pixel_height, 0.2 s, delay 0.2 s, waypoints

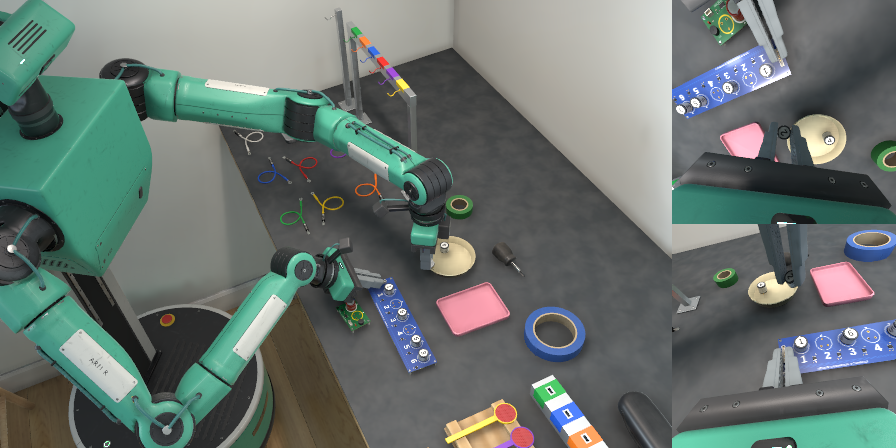R -36 1118 881, 74 62 26, 33 0 -94, 4. L 74 1069 889, -2 100 -7, 23 7 97, 19. Camera 1146, -8 73 68, 99 11 0

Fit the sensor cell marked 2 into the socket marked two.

R375280028500501500496 L414266072486440518482
